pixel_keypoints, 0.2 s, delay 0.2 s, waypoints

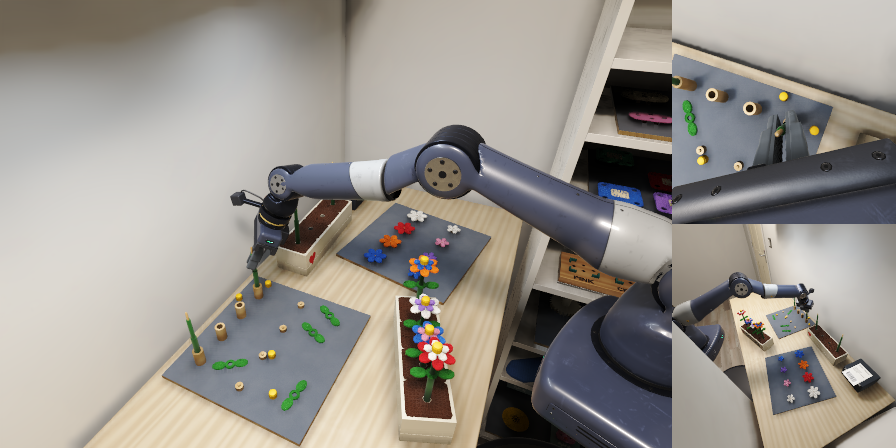R -192 87 953, -43 77 46, -15 -57 81, 7. Base. Camera 733, -1 -82 -57

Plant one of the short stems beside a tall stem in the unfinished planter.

R442446461422516466422507460 B500500501
